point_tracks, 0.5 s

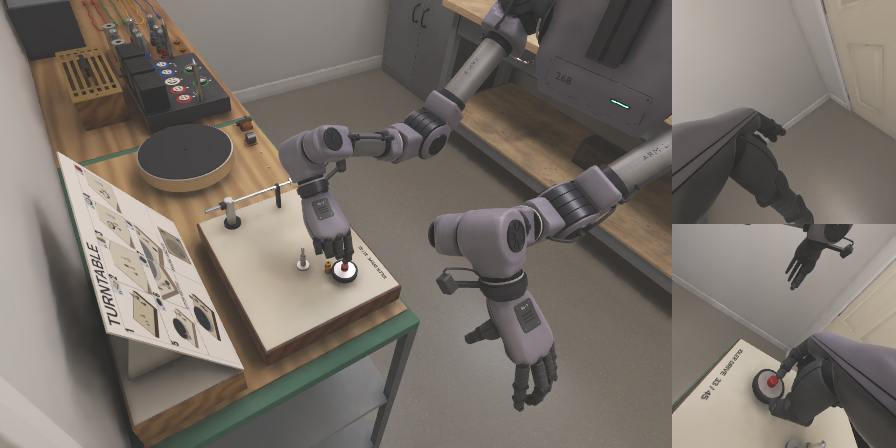R 3 63 929, 6 77 63, 44 55 -71, 15, tips 15 26 124, 22 67 125, 5 43 75, -11 40 66, -27 38 59. L 249 223 685, -5 70 72, -51 -63 58, 96, tips 15 12 123, 26 -105 124, 5 -106 125, -16 -106 122, -40 -102 103. Base. Camera 1697, 4 -69 -72
0: (332.9, 207.7, 0.854)
1: (333.1, 248.2, 0.942)
2: (340.3, 258.0, 0.917)
3: (0.015, 0.026, 0.124)
4: (0.022, 0.067, 0.125)
5: (0.005, 0.043, 0.075)
6: (-0.011, 0.040, 0.066)
7: (-0.027, 0.038, 0.059)
10: (522.8, 325.9, 0.599)
11: (470.0, 337.5, 0.718)
12: (523.9, 399.5, 0.651)
13: (0.015, 0.012, 0.123)
14: (0.026, -0.105, 0.124)
15: (0.005, -0.106, 0.125)
16: (-0.016, -0.106, 0.122)
17: (-0.040, -0.102, 0.103)
base: (0.000, 0.000, 0.000)

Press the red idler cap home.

0: (332.0, 209.6, 0.857)
1: (332.6, 249.5, 0.946)
2: (339.9, 259.4, 0.921)
4: (0.023, 0.067, 0.125)
5: (0.005, 0.043, 0.074)
6: (-0.012, 0.040, 0.066)
10: (522.6, 325.9, 0.599)
11: (469.9, 337.4, 0.719)
12: (523.8, 399.4, 0.651)
